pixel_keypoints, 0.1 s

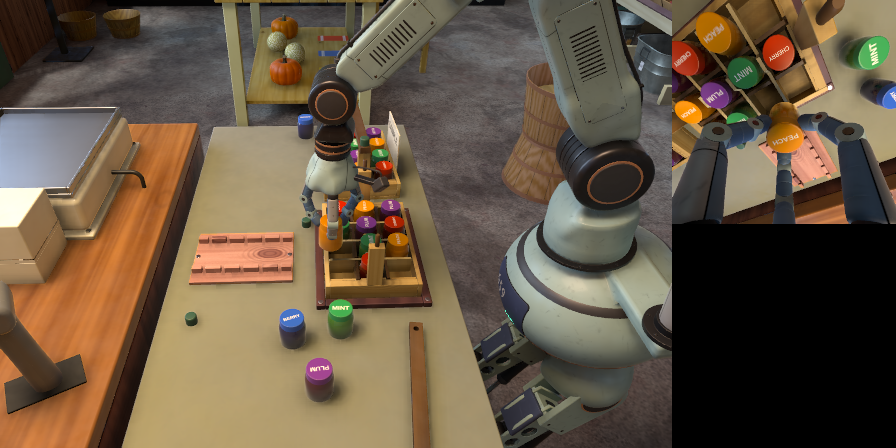R -9 -1 947, -2 79 62, -84 32 -43, 34, tips 0 -24 146, 22 13 146, -22 13 146. Base. Camera 715, 1 -78 -63

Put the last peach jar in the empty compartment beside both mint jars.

R504416522512491519495502523t500519492i477486488m524486487 B500500500
